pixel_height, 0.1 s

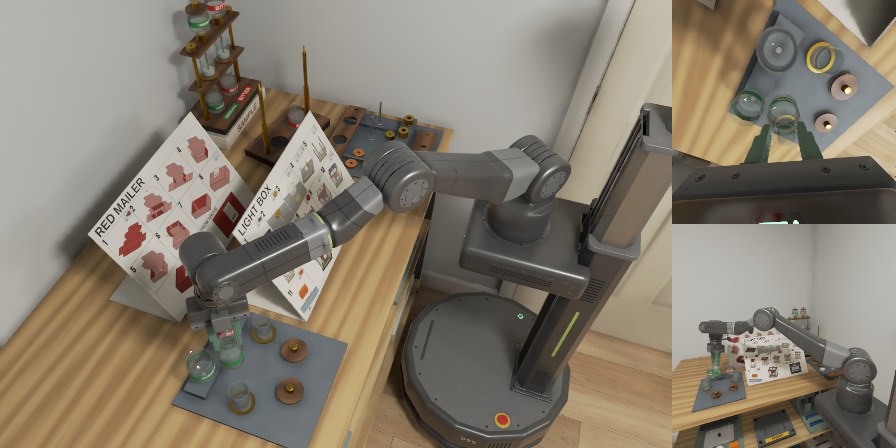R -221 1020 571, 5 99 -16, 96 0 29, 34. Base. Camera 1165, 0 76 65, 100 0 0

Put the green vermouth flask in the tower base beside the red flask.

R227318203500503500467
